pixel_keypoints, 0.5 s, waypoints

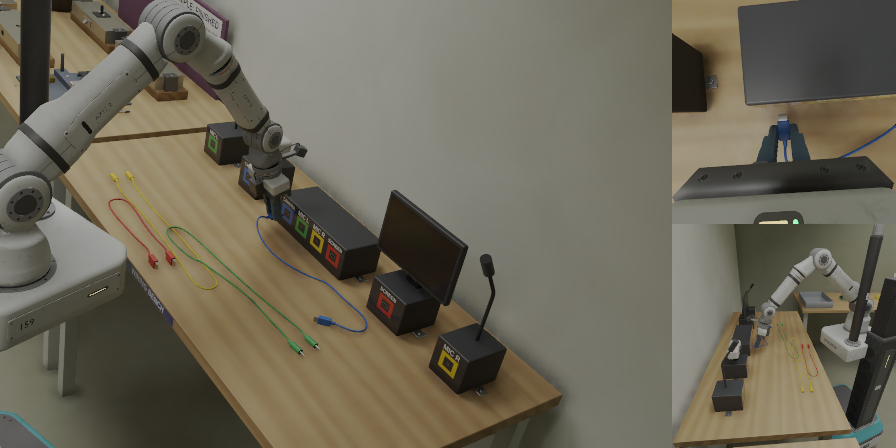R -147 -28 1955, 6 76 65, 58 51 -64, 16. Base. Camera 1027, 20 -85 -49

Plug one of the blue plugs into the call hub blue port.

R435420502436475501442485504 B500500500
